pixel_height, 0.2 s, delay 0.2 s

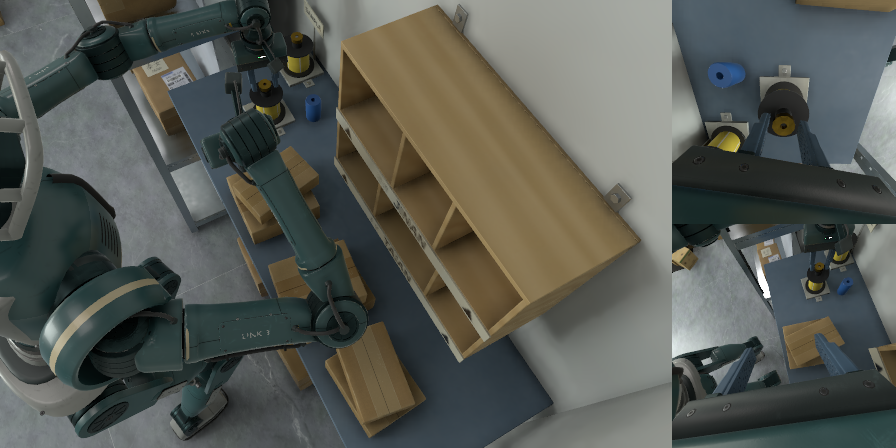R -155 740 513, -25 82 51, 90 0 44, 82. L -143 935 822, 0 100 0, -96 0 -28, 39. Base. Camera 1053, 2 90 44, 100 -2 0

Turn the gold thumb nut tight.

R234144313 L263082117500398500500 B500500500
